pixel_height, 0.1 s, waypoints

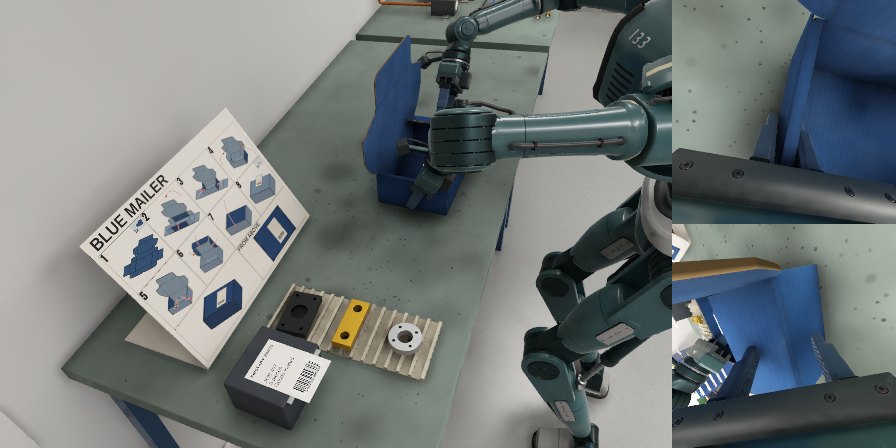R 186 682 1108, -28 76 -58, 31 64 70, 64. L 91 749 889, -39 90 20, 42 -2 91, 16. Base. Camera 773, -7 67 74, 99 11 0

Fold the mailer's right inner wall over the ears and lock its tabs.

R440119088511501498500 L412204010500499504501 B500500500
